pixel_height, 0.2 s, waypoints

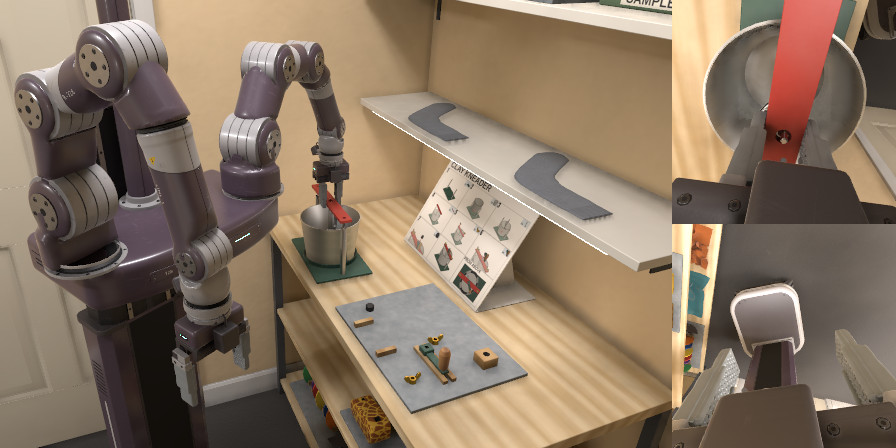R -182 622 689, 0 100 0, -63 0 -78, 94. L -9 695 1505, 0 100 0, -94 0 -33, 34. Base. Camera 882, 0 45 89, 100 -1 0

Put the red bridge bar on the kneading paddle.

R216376259500500500500 L330205173499500499466 B500500500
